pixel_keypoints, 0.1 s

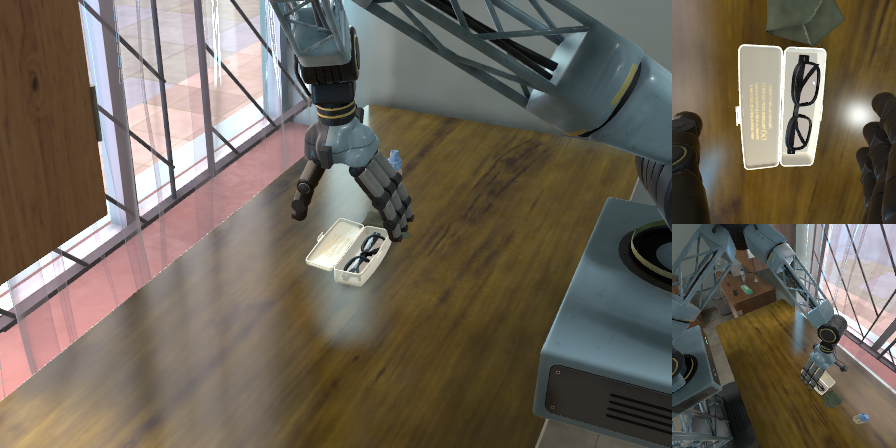R 22 -16 1427, 11 84 52, 92 11 -37, 152, tips 0 -91 177, 30 89 178, 0 89 179, -30 89 178. Camera 752, 0 -88 -48

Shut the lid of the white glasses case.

R504404507468491505557507508t500509499i500491500m500491499r500491500
